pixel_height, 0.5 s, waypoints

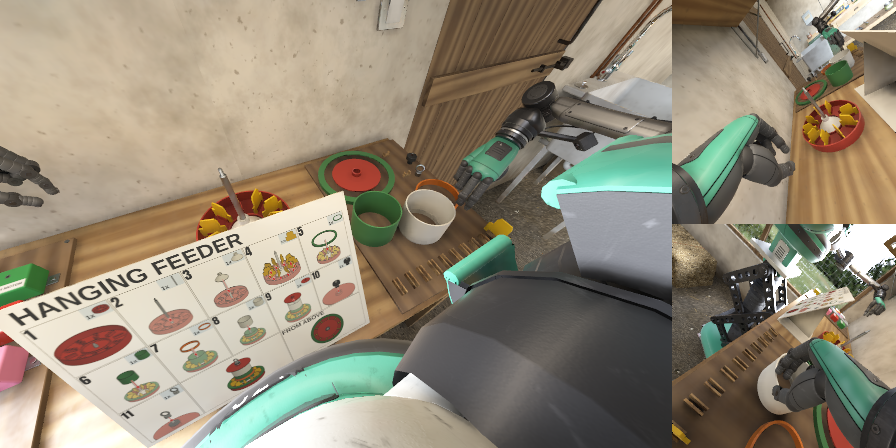R 324 382 365, -9 99 -8, -77 -12 -63, 16, tips 15 32 124, 24 63 126, 6 62 125, -10 40 66, -21 38 59. L -476 277 260, 25 94 23, -70 34 -62, 5, tips 15 -33 125, 16 -61 126, 6 -44 75, -10 -40 66, -22 -39 60. Base. Head -31 50. Camera 518, 2 80 60, 100 -3 0

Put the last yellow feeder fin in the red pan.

R513214101500522498501t500500500i500499500m500500500r500500500l500500500 L038194240500500500499t500500500i500500500m500500499r500500500l500500500 B500500500
